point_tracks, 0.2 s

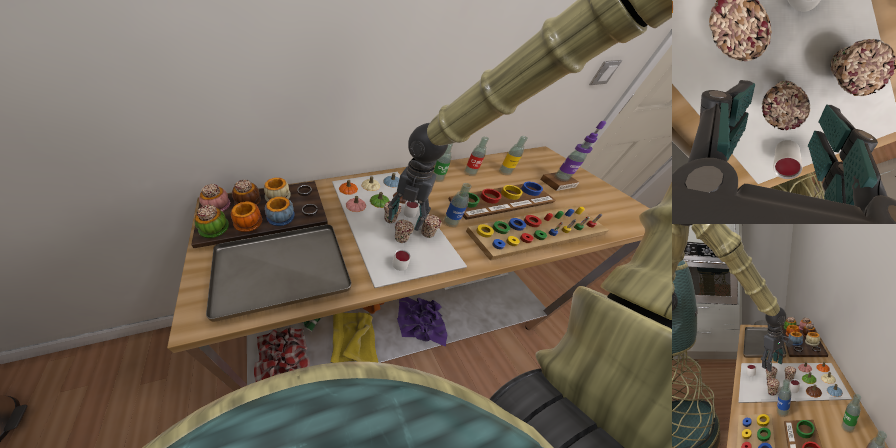R 206 -22 747, -1 70 71, 86 37 -35, 67. Base. Head -16 45. Camera 619, 0 -70 -71
0: (415.3, 181.9, 0.661)
1: (391.6, 210.1, 0.762)
2: (420.2, 221.0, 0.731)
base: (0.000, 0.000, 0.000)
head: (-0.285, 0.791)

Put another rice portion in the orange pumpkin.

0: (415.5, 183.7, 0.666)
1: (392.2, 211.7, 0.767)
2: (420.7, 222.4, 0.735)
